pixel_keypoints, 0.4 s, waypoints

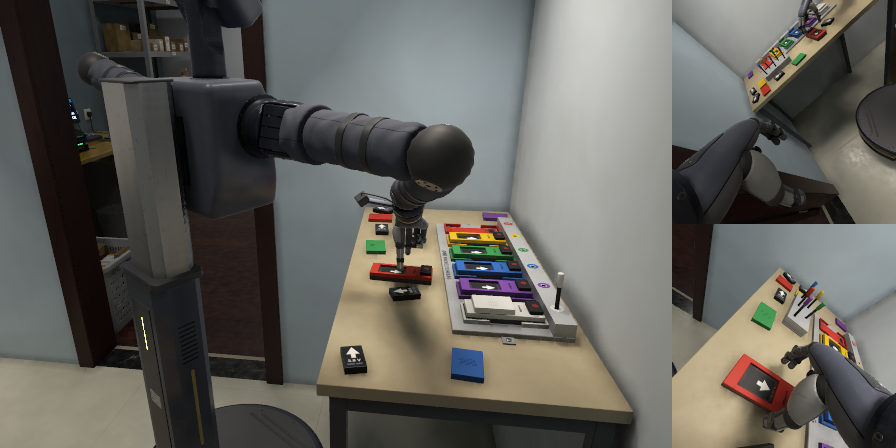R 162 81 1147, 1 94 34, 24 -33 91, 79, tips 15 0 125, 24 94 126, 6 94 125, -10 40 67, -22 39 59. L -363 -183 1574, 1 94 35, -97 -7 21, 79, tips 15 0 125, 23 -94 126, 6 -94 126, -10 -40 66, -21 -39 60. Base. Camera 1346, -1 -94 -34

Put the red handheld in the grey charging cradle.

R567481501563562504567539498t500501500i500498500m500498500r500500500l500500500 L388364500377416501406418499i500500500m500500500r500500500l500500499 B500500500
